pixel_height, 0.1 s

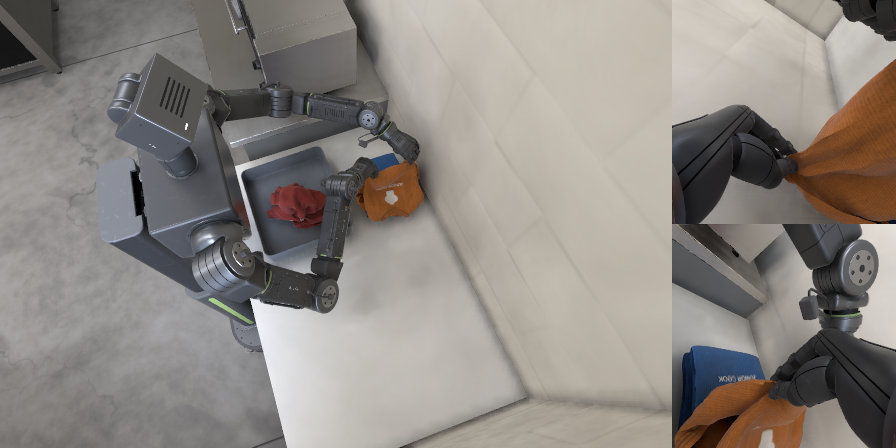R 45 1038 621, 29 94 19, 37 -30 88, 0, tips 12 32 105, 18 43 106, 3 44 107, -10 38 102, -24 40 92. L 190 1040 668, 45 89 -2, -61 32 72, 0, tips 13 -34 103, 19 -44 106, 3 -37 105, -10 -38 102, -23 -40 92. Base. Camera 1208, -5 92 40, 100 5 0

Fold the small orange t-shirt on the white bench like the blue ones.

R365173170500500501500t509549461i497471482m501482489r500500500l500500500 L409159168500500500501t508458468i494531480m502513491r500500500l500500500 B500500500
